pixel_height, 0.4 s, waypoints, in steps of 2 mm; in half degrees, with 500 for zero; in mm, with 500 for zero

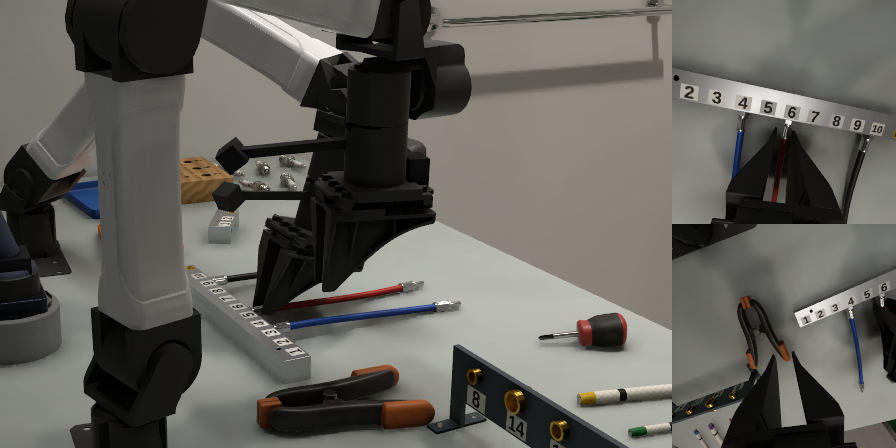R -3 358 983, -2 100 -1, -30 0 95, 21. L -70 451 1151, -24 96 -11, -50 -3 87, 19. Camera 1278, 1 30 95, 100 -2 0

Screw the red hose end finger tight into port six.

R324275460500500500501 L261301413509500506481
